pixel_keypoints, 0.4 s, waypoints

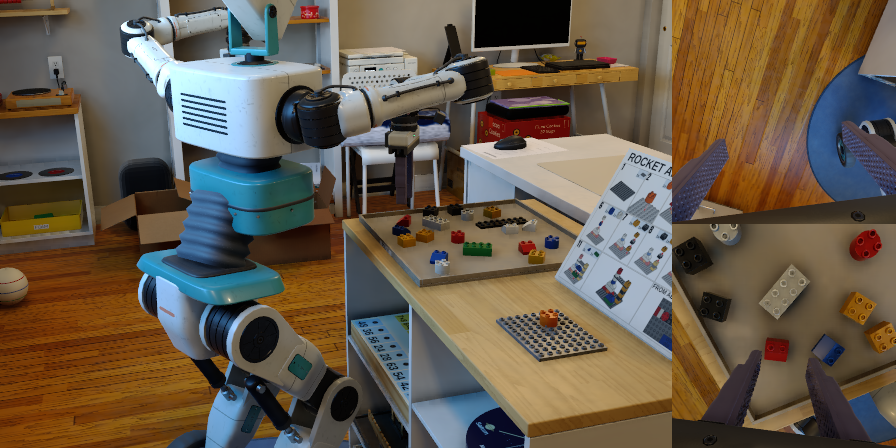R 168 -69 1953, 3 95 31, -31 30 -90, 50. L -271 -336 2303, 3 95 32, 67 22 -71, 128. Base. Camera 640, -3 -95 -32

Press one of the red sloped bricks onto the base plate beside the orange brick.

R566392506569457507562468507 L404263500421330500392321500 B500500500
